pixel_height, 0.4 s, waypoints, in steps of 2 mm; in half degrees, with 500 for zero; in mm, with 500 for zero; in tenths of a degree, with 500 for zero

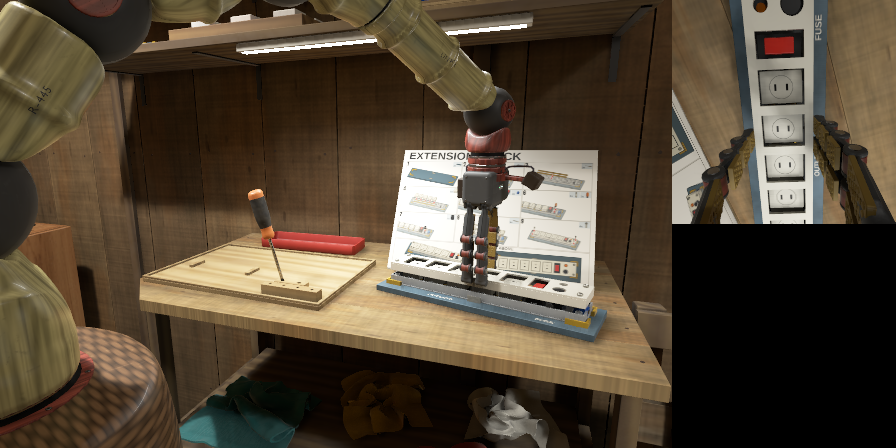R 262 260 794, 1 100 1, -62 2 -78, 65. Base. Camera 1130, 0 21 98, 100 2 0

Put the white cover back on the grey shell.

R482271430500500500491 B500500500
